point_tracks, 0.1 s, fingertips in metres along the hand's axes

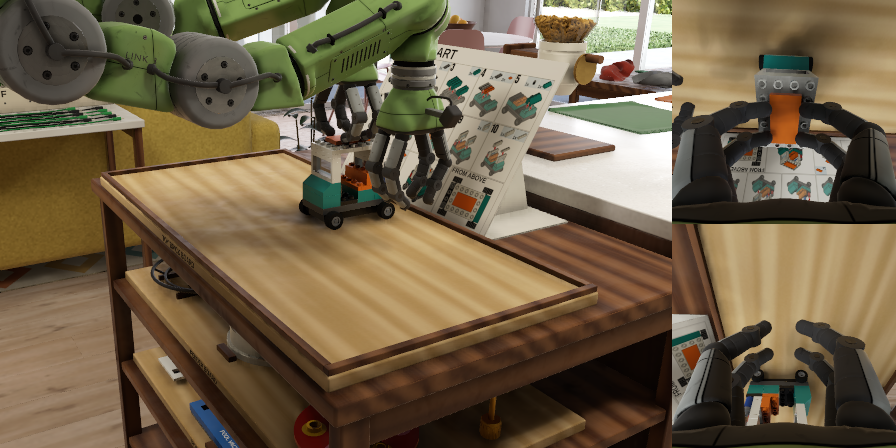R 101 -42 1020, -1 94 34, -83 18 -53, 26, tips 19 -21 147, 18 21 147, -18 20 146, -18 -21 147. L 19 -131 1145, -1 94 33, -54 -28 79, 26, tips 19 22 130, 18 -20 131, -18 -20 131, -18 21 130. Base. Camera 404, 1 -94 -34
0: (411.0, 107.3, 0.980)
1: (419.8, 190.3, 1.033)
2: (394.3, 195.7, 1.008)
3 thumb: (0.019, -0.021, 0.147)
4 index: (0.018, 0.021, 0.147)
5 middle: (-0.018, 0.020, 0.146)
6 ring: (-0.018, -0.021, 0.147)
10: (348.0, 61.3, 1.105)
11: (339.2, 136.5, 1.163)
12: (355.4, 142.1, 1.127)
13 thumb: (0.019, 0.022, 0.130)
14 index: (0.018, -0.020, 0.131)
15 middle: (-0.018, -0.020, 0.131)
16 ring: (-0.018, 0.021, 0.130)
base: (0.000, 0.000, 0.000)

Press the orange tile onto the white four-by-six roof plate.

0: (411.1, 107.3, 0.980)
1: (420.0, 190.4, 1.033)
2: (394.5, 195.7, 1.008)
3 thumb: (0.019, -0.020, 0.147)
10: (348.0, 63.0, 1.106)
11: (341.4, 139.0, 1.158)
12: (352.4, 142.9, 1.133)
13 thumb: (0.019, 0.015, 0.126)
14 index: (0.018, -0.008, 0.126)
15 middle: (-0.018, -0.009, 0.126)
16 ring: (-0.018, 0.007, 0.124)
